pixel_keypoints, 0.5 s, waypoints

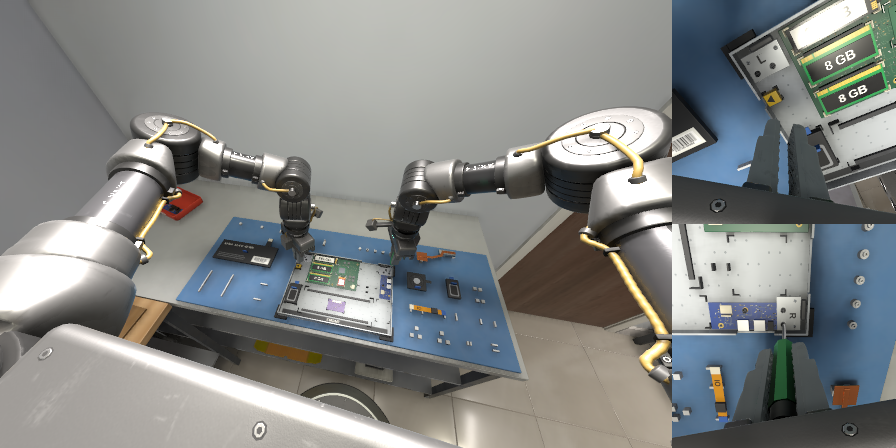R 176 102 676, 0 67 74, -4 -74 67, 16. L -117 103 703, -8 71 70, 61 59 -53, 9. Base. Head 14 48. Camera 690, 0 -67 -74

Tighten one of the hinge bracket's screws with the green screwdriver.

R566512503557554510556546495 L460508501465553497459541504 E499500
